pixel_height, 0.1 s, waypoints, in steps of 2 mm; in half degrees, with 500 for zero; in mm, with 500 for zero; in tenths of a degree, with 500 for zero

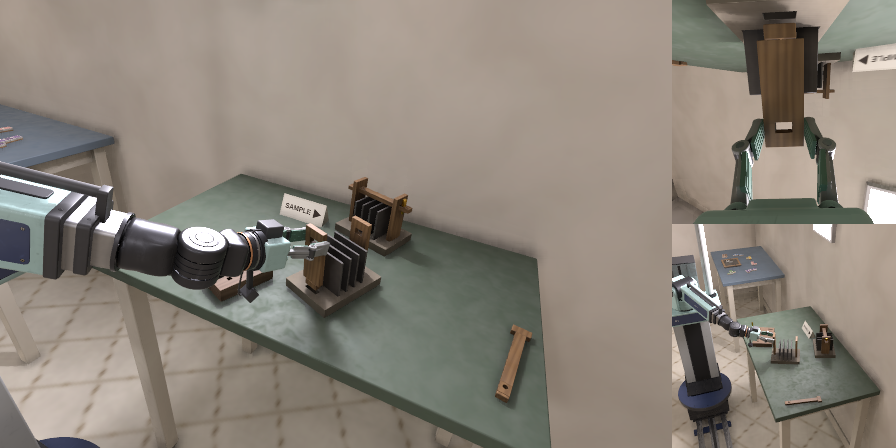R -11 382 590, 70 24 67, -69 0 72, 49. Base. Camera 1370, 5 50 87, 100 -9 0

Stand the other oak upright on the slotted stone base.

R310241493499500501490 B500500500
